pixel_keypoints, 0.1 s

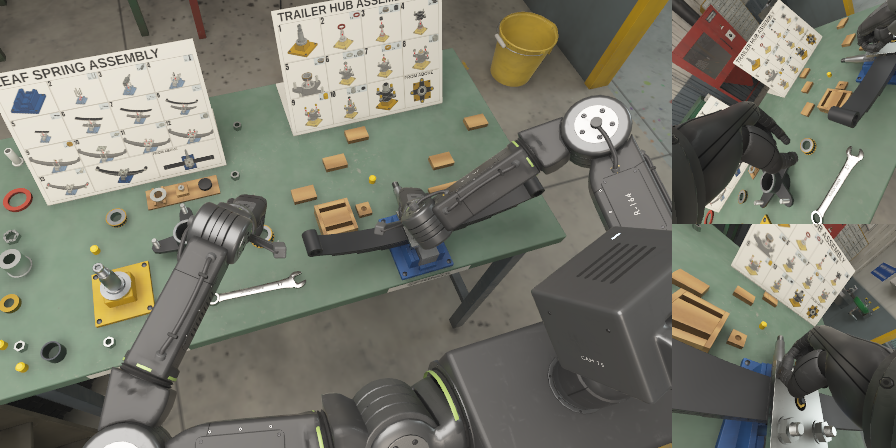R 143 -17 1035, -3 41 91, 3 -91 41, 0, tips 18 46 81, 16 42 92, 6 37 53, -8 35 48, -19 35 44. L -137 14 850, -3 48 88, -13 87 -48, 6, tips 12 -26 104, 13 -52 105, 5 -36 63, -8 -34 56, -18 -33 50. Base. Camera 988, 3 -48 -88

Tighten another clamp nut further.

R577447501567493501567480501t497492509i500499498m500501503r500500501l501499501 L414457500t500500500i500499500m500500499r500500499l500500500 B500500500
